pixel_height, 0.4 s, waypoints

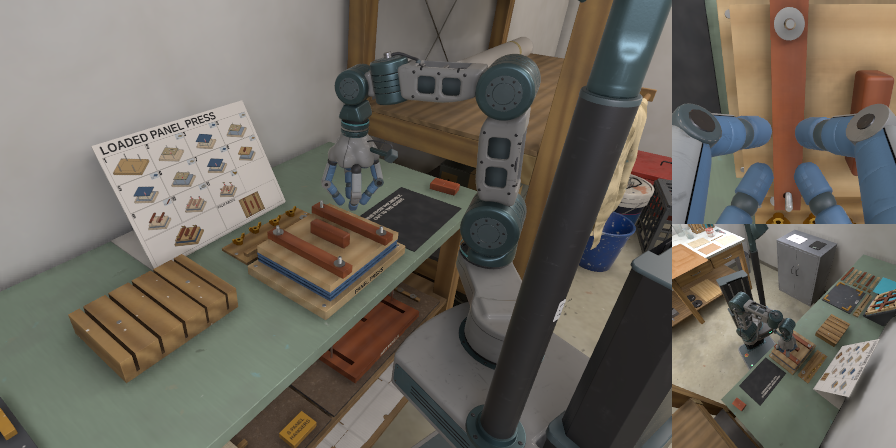R 47 524 932, 0 100 0, -99 0 -10, 32, tips 0 -26 157, 25 0 157, 0 25 157, -25 0 157. Base. Camera 666, 1 54 84, 100 -2 0

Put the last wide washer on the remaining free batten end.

R315184134500500500499t500501500i501500501m500501501r501500501 B500500500
